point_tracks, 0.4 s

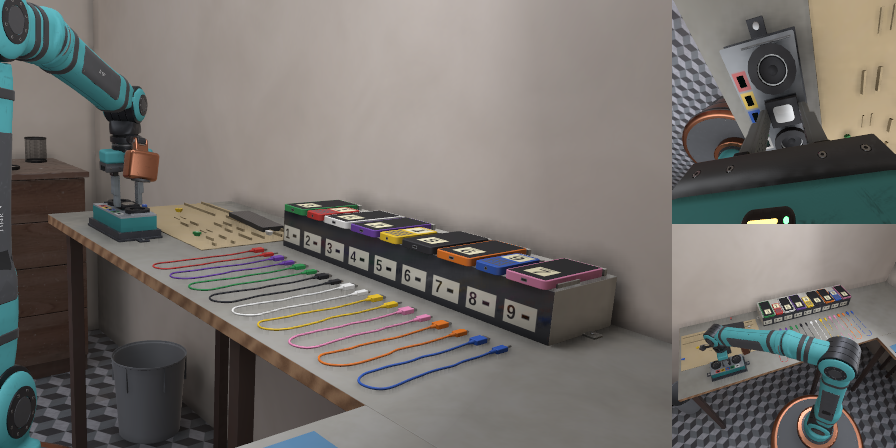R -488 -55 1598, -4 97 24, 79 -12 60, 41. Camera 360, 5 -98 -20
0: (125.2, 148.6, 1.569)
1: (114.3, 200.8, 1.580)
2: (139.5, 198.3, 1.616)

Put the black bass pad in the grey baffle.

0: (124.8, 149.8, 1.566)
1: (116.3, 201.9, 1.581)
2: (136.7, 199.8, 1.610)
